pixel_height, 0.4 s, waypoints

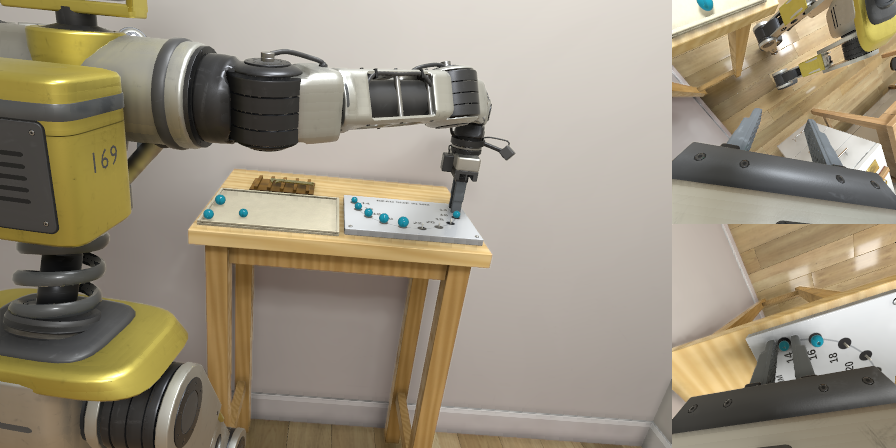R 295 336 988, 0 100 -1, -9 -1 -100, 21. L -410 253 952, 5 88 -47, -68 -32 -66, 60. Base. Camera 358, 3 38 93, 100 -9 0

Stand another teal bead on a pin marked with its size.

R454193049500500500500 L123144105 B500500500
